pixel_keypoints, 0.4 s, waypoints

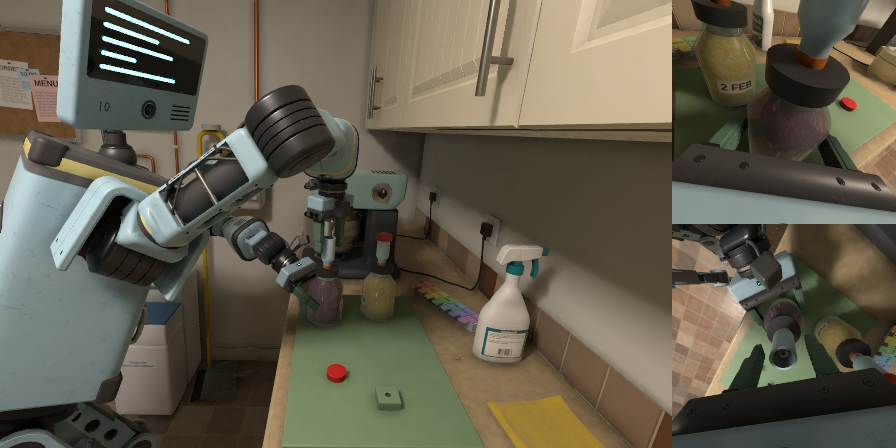R -18 49 819, -7 96 27, 67 -16 73, 56. L -27 187 858, 74 58 -34, -53 20 -83, 86. Base. Camera 478, 6 -96 -27

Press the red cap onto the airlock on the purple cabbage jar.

R499453430 L456564500477619505498598496
